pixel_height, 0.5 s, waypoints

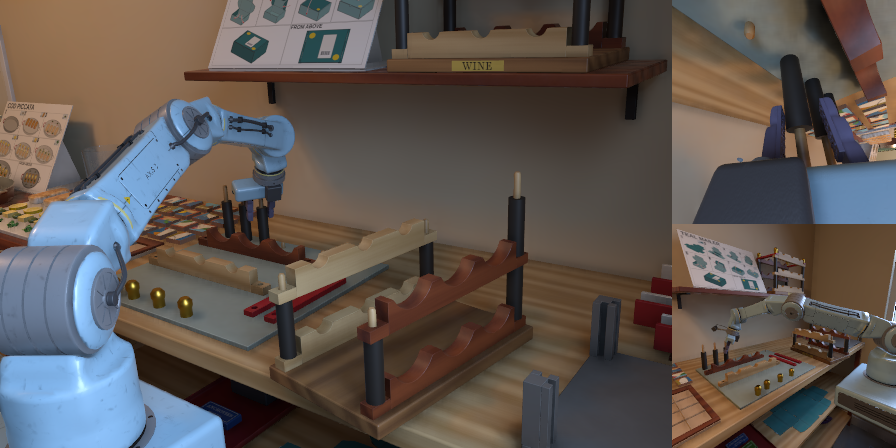R -176 410 1408, -14 93 34, -93 0 -38, 35. Camera 492, -2 30 95, 100 6 0

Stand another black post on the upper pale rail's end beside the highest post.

R267211082500498500465
